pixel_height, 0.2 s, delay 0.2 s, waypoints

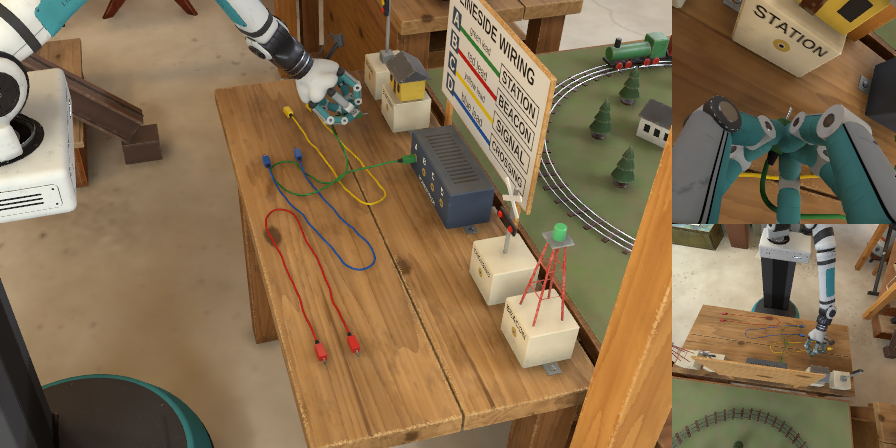R 33 937 1472, 68 73 6, -11 18 -98, 7, tips 0 -12 139, 5 -3 135, 6 8 138, -3 13 140, -12 -10 141. Base. Camera 997, 0 65 76, 100 0 0

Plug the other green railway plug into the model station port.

R365106049504491495493t500511492i485506487m487483483r510478481l522516480 B500500500
